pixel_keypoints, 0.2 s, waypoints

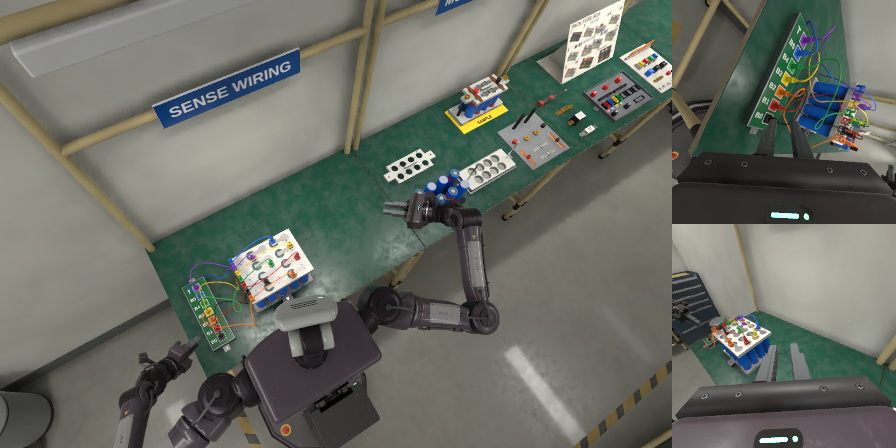R 174 -52 1349, -93 -10 35, 25 -87 42, 18. L -475 402 1358, 30 -31 90, 35 -84 -40, 20. Base. Camera 1560, 7 -42 -91

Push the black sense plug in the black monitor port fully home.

R586480500549483501552468501 L347711513371674514363681512 B500499500
